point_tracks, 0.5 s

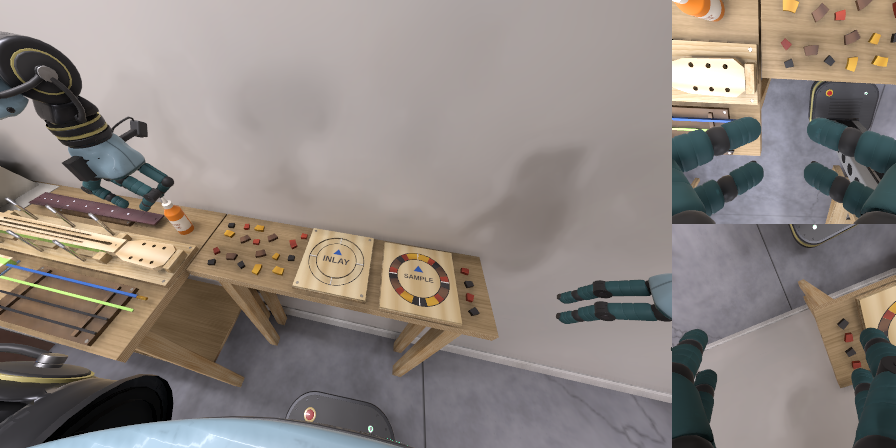R 408 154 317, 0 66 75, -82 -43 38, 112, tips 19 -66 131, 19 66 131, -19 66 131, -19 -66 131. L -363 -37 431, 0 67 74, 98 13 -12, 28, tips 19 22 109, 19 -22 109, -19 -22 109, -19 22 109. Base. Camera 547, 0 -66 -75
0: (737.8, 296.7, 0.227)
1: (689.4, 362.9, 0.292)
2: (567.1, 305.7, 0.342)
3: (0.019, -0.066, 0.131)
4: (0.019, 0.066, 0.131)
5: (-0.019, 0.066, 0.131)
6: (-0.019, -0.066, 0.131)
10: (96.6, 146.0, 0.341)
11: (157.3, 205.2, 0.428)
12: (135.0, 202.2, 0.433)
13: (0.019, 0.022, 0.109)
14: (0.019, -0.022, 0.109)
15: (-0.019, -0.022, 0.109)
16: (-0.019, 0.022, 0.109)
base: (0.000, 0.000, 0.000)

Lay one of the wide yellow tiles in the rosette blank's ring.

0: (743.2, 299.6, 0.225)
1: (692.9, 365.6, 0.290)
2: (569.5, 307.6, 0.340)
10: (95.5, 145.9, 0.338)
11: (157.0, 205.4, 0.425)
12: (134.5, 202.3, 0.430)
base: (0.034, 0.030, -0.032)
